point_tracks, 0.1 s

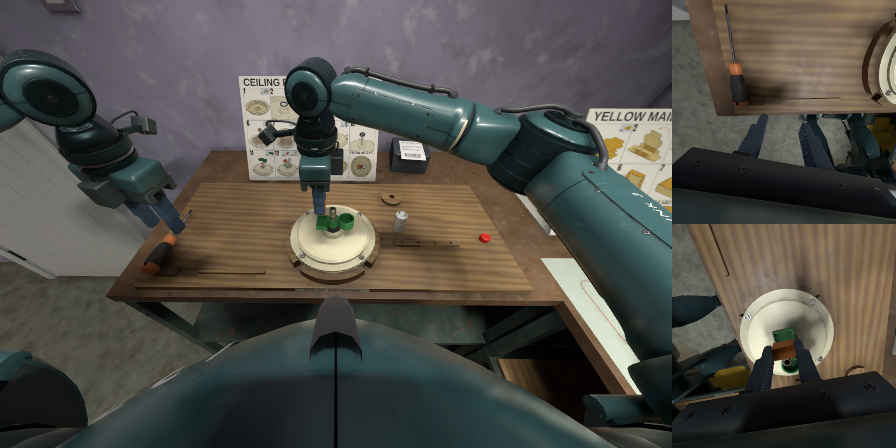R -32 -44 459, 0 67 74, 2 -74 67, 29. L -302 -3 391, 0 67 74, 96 20 -17, 44. Base. Head 0 48. Camera 464, 0 -67 -74
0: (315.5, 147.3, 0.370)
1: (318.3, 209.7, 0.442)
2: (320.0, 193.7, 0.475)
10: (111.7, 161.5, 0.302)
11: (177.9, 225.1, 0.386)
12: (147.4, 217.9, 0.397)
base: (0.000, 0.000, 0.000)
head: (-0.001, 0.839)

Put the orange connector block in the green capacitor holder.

0: (316.2, 155.3, 0.381)
1: (318.8, 212.7, 0.458)
2: (320.1, 200.6, 0.483)
10: (111.5, 161.5, 0.302)
11: (177.9, 225.0, 0.386)
12: (147.4, 217.8, 0.397)
head: (-0.002, 0.837)
